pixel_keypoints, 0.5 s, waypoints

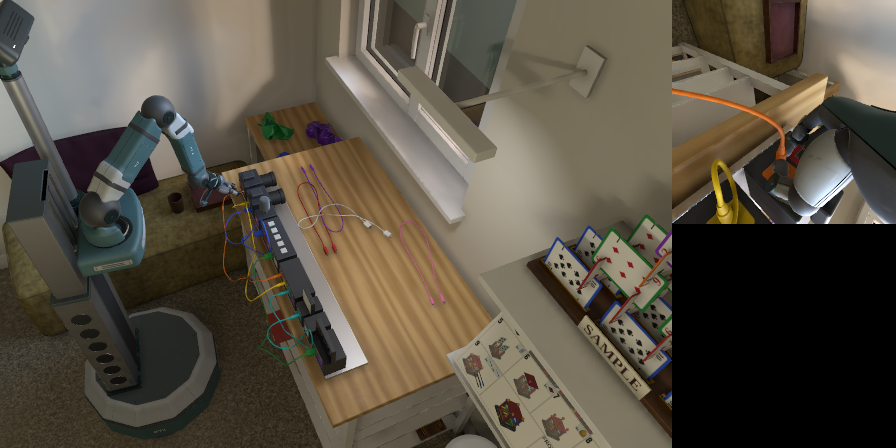R -388 -125 2116, 78 35 52, -38 -38 84, 0, tips 18 35 107, 19 56 108, 6 45 63. Base. Camera 2351, 4 -66 -75

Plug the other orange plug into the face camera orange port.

R378434501405452503404451499t502521487i505479483m500500501 B500500500
